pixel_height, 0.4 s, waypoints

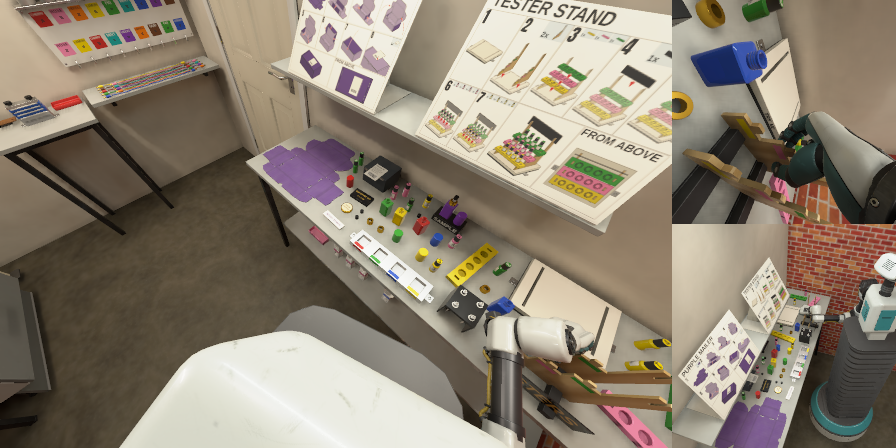R 557 644 59, 44 77 -46, 72 1 70, 22, tips 15 28 125, 24 65 125, 6 65 125, -10 40 66, -21 39 60. Base. Head 26 55. Camera 711, 0 82 57, 100 0 0

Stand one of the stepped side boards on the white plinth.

R558350068500500500489t500506500i500495500m500496500r500500500l500500500 B500500500
